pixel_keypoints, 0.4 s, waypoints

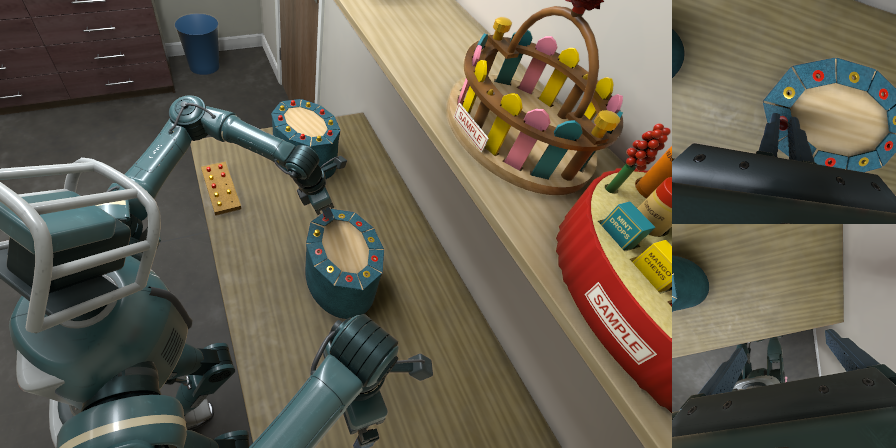R 16 267 641, -7 61 79, 33 76 -56, 110. L -25 -36 1140, 25 50 83, 34 76 -56, 13. Base. Camera 1080, 7 -61 -79

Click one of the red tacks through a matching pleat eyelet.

R518724500 L477448514491490516488482510 B500500500
